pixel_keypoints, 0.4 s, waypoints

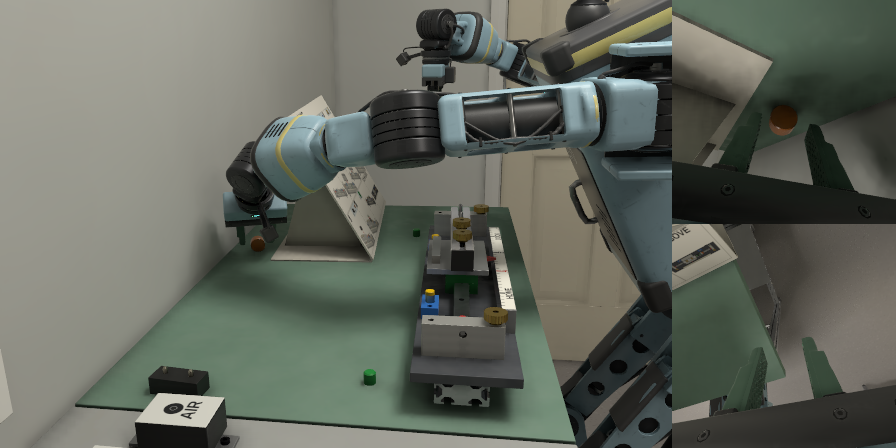R 237 -259 1559, 3 96 28, 30 -28 91, 36. L -153 24 1256, -7 55 83, -99 8 -14, 44. Base. Camera 1268, -3 -96 -28

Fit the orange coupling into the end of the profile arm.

R598260500595339500599335500 L418472511404526511437522511 B500500500
